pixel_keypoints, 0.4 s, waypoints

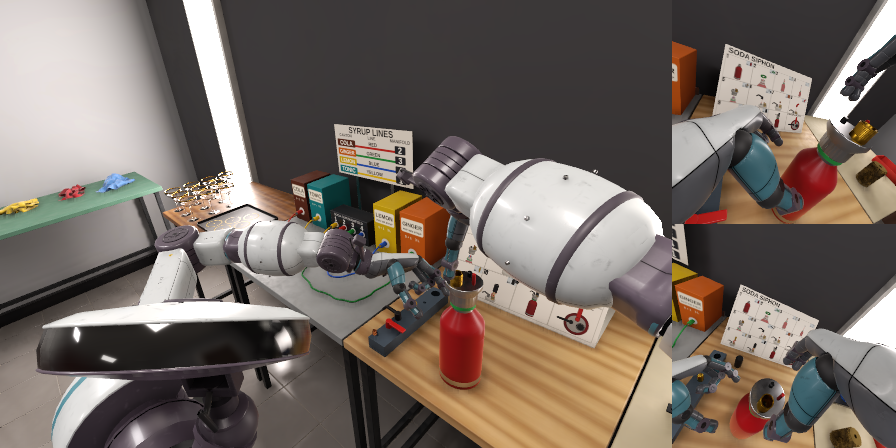R 268 71 718, 6 86 51, 85 -31 43, 101, tips 21 -3 153, 30 119 155, 6 119 154. L 223 177 853, 58 74 -34, -76 35 -54, 58, tips 22 -3 153, 22 -110 154, 8 -55 93. Base. Camera 1577, -11 -90 -43

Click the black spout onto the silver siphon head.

R684507423632594452676553471t500493500i500506500m500507500 L558544507578615535592599520t500484500i500517500m500500500
